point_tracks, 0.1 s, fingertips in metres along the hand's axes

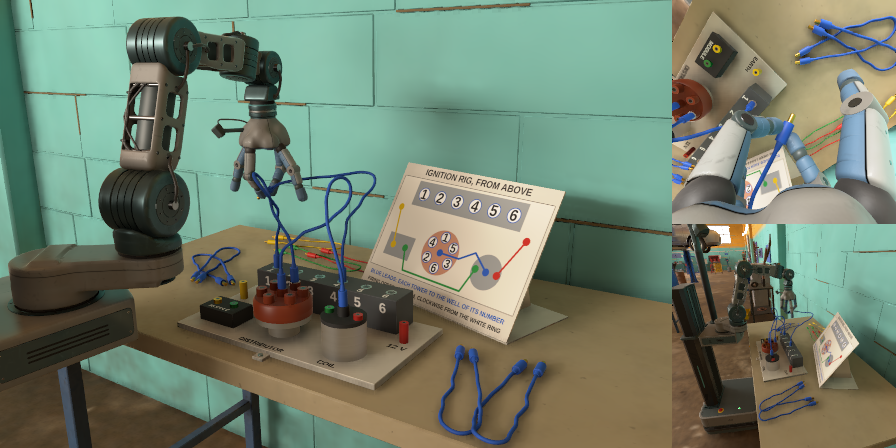R -151 -74 1432, 3 96 27, 58 -23 78, 10, tips 0 -14 156, 97 0 156, 0 15 156, -98 0 155. Base. Camera 529, -2 -96 -27
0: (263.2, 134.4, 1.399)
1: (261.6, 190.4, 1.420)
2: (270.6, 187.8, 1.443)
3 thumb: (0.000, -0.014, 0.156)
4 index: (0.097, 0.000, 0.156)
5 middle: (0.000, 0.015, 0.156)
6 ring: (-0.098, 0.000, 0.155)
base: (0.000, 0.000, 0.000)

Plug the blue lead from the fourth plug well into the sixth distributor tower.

0: (253.3, 112.9, 1.370)
1: (252.8, 170.0, 1.394)
2: (259.4, 168.6, 1.409)
3 thumb: (0.000, 0.002, 0.146)
5 middle: (0.000, -0.011, 0.139)
6 ring: (-0.099, 0.000, 0.155)
